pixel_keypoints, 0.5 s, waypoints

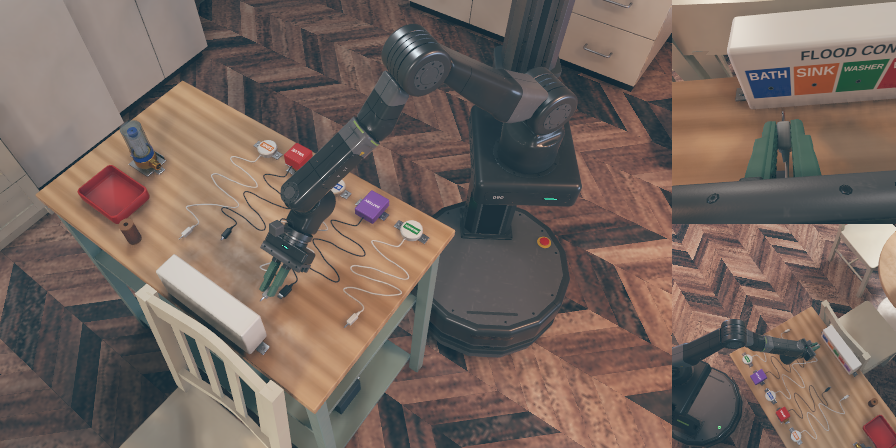R -151 145 1307, -46 88 12, -79 -47 39, 12. Base. Camera 1202, -6 -58 -81

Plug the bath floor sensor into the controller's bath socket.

R454544492433617494427610491 B500500500
